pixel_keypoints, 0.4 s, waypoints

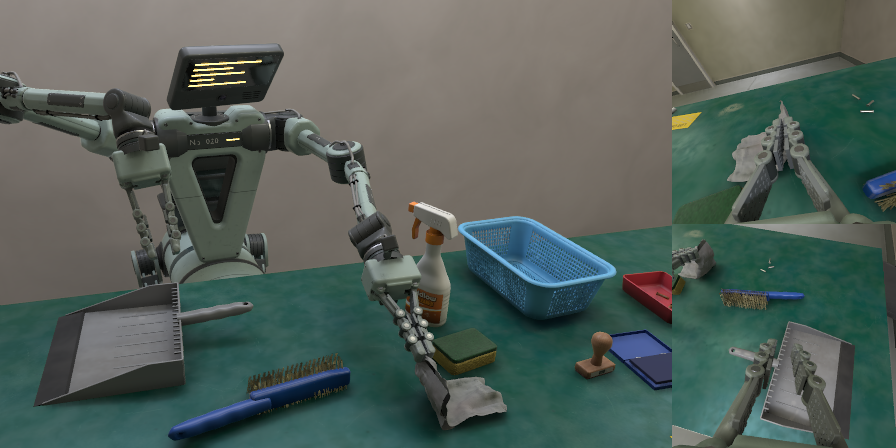R -280 33 910, 29 94 -17, -92 23 -30, 24. L 127 183 837, 27 70 -66, -95 9 -30, 2. Camera 595, 4 -91 -40

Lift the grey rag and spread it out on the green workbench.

R309426500 L590540483631620481645614489
